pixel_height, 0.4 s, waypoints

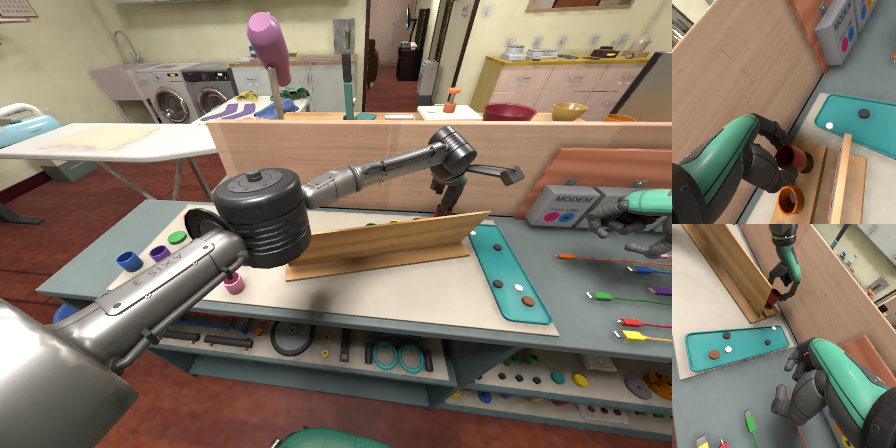R 497 324 276, 0 100 0, -54 0 84, 11, tips 17 28 106, 17 66 107, 6 43 74, -10 40 66, -21 39 60. L 267 371 449, -1 100 1, -60 0 -80, 31, tips 15 -23 124, 24 -69 125, 6 -69 126, -10 -43 56, -22 -42 51. Base. Head 12 34. Camera 464, -2 68 73, 100 3 0

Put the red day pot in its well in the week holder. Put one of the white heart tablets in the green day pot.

R612243140500502500501t500500500i500500501m500500500r500500500l500500500 L444209088504500505486t501487497i499506499m500506498r501500500l501501501 B500500500
